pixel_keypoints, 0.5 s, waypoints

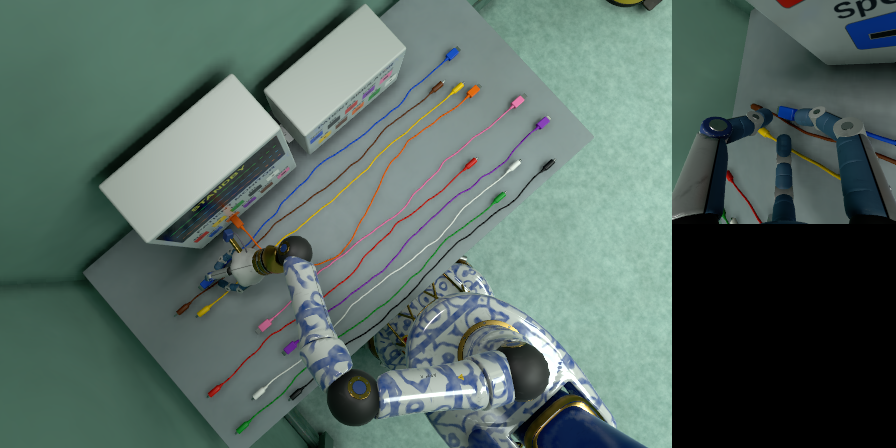R -284 124 1220, -79 25 57, 56 -9 82, 28, tips 0 -23 147, 19 11 146, -19 11 146. Base. Camera 1274, 0 -8 -100

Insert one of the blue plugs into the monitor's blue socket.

R405563522364585519381578523t500500500i500500501m498501500 B500500500
